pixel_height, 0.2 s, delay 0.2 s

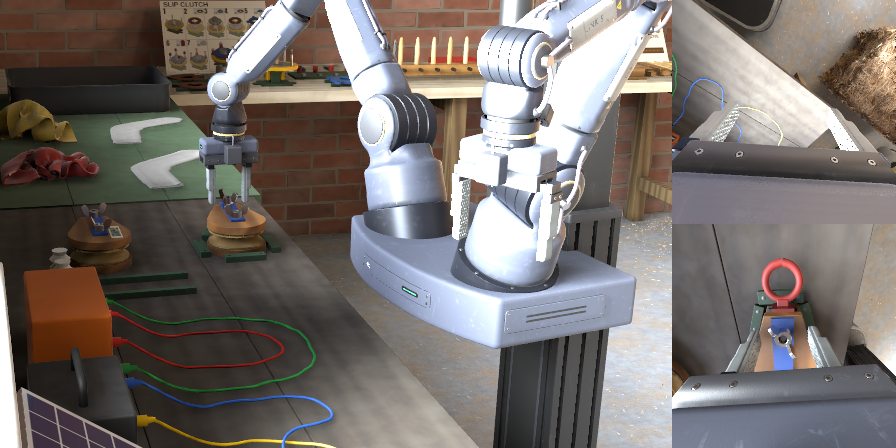R -199 612 2193, 0 100 0, 94 0 34, 58. L 215 408 1308, 0 100 0, 76 0 -65, 110. Base. Camera 695, 1 29 96, 100 -3 0

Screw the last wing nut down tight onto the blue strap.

R228196083500438501460 L500238287500500500500
